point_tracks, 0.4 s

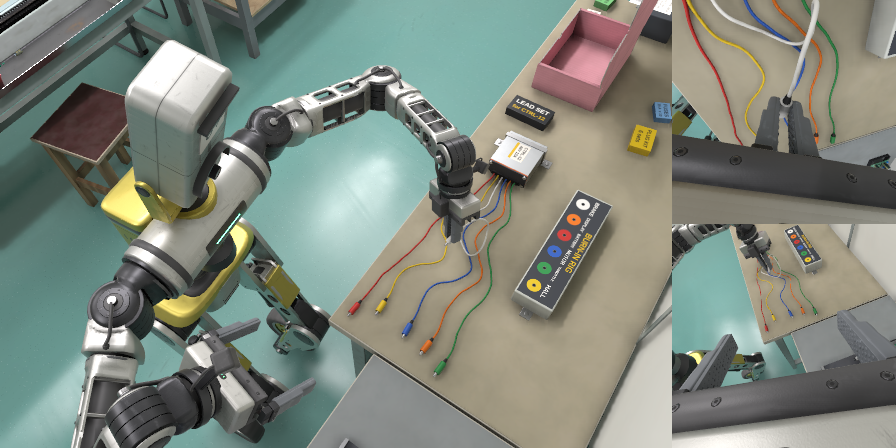R -80 181 782, 65 -18 74, 67 59 -44, 110. L 250 22 1219, 10 75 66, 46 55 -70, 11. Base. Camera 1163, -7 -54 -84
0: (205.6, 389.5, 0.693)
1: (248.0, 323.2, 0.811)
2: (307.4, 388.9, 0.754)
10: (453.5, 189.1, 1.141)
11: (456.1, 237.2, 1.208)
12: (447.3, 229.1, 1.230)
base: (0.000, 0.000, 0.000)

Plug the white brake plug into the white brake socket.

10: (480.4, 158.8, 1.155)
11: (488.3, 204.8, 1.226)
12: (483.8, 199.6, 1.241)
